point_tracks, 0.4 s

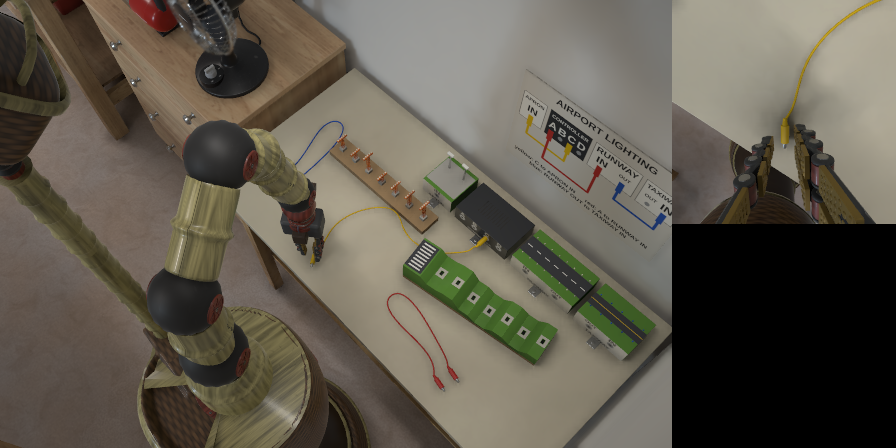R -62 63 1678, 8 46 88, 98 11 -15, 24. Base. Camera 1571, -8 -45 -89
0: (303.7, 226.5, 1.571)
1: (300.9, 247.6, 1.681)
2: (318.5, 249.7, 1.674)
base: (0.000, 0.000, 0.000)

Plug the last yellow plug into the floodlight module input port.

0: (307.2, 230.0, 1.608)
1: (304.1, 250.0, 1.718)
2: (321.3, 252.2, 1.712)
